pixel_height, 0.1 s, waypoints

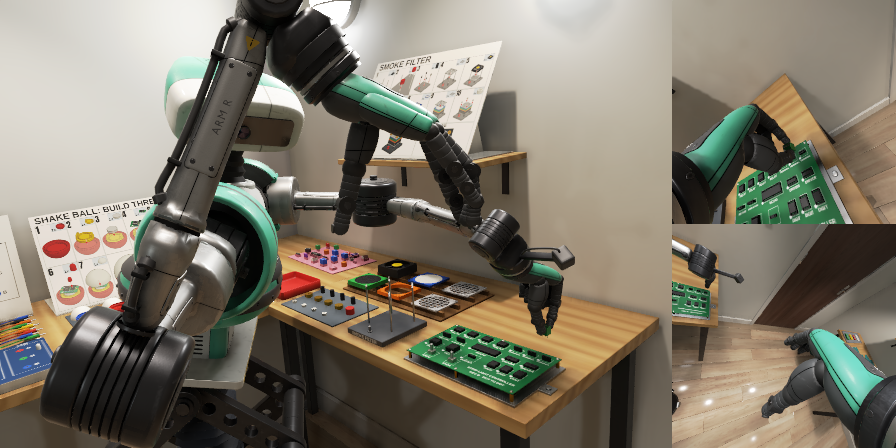R 54 102 471, 0 100 -1, 100 0 6, 96, tips 15 -12 123, 21 106 124, 4 106 125, -13 107 122, -28 104 102. L 333 390 823, 7 100 5, -79 9 -61, 2, tips 15 -33 124, 16 -56 126, 6 -44 66, -10 -41 59, -22 -41 54. Base. Camera 486, -2 21 98, 100 9 0

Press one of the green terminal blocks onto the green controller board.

R401216384501500500500 L545323096500500500498t502493499i501506498m500500500r500500500l501501500 B500500500
